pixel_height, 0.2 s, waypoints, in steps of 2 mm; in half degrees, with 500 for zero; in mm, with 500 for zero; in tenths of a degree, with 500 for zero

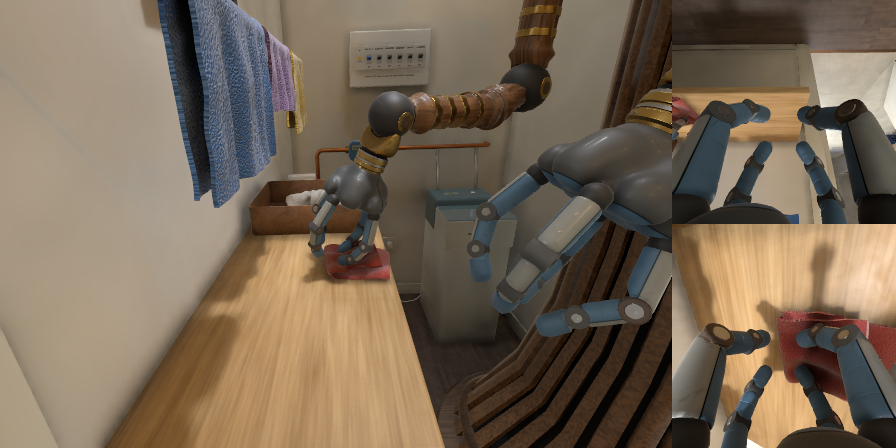R -17 301 635, -40 91 1, 63 29 -72, 54, tips 0 -38 179, 37 -1 178, -1 36 178, -38 0 179. L 181 199 299, -53 85 1, 59 37 -71, 55, tips 0 38 179, 38 0 179, 0 -38 179, -38 0 179. Base. Camera 1202, -1 36 93, 100 3 0

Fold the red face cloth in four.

R337247450500500500502t500500500i502501501m500503501r501500499 L516291502500500500501t500499500i500500500m500500500r500500500 B500500500
